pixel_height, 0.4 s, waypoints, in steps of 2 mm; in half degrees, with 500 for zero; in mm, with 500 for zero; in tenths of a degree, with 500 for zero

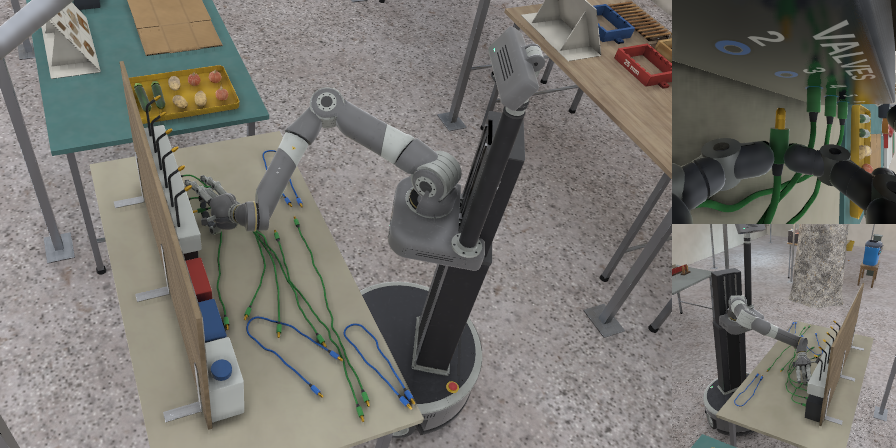R -289 1593 1510, -67 51 54, -20 -83 52, 7, tips 0 -20 158, 30 91 178, 0 10 161, -30 91 178. Base. Camera 2454, 7 73 68, 100 -9 0

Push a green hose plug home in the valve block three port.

R201207431500500500493t500510495i500503499m500484490r500503499 B500500500
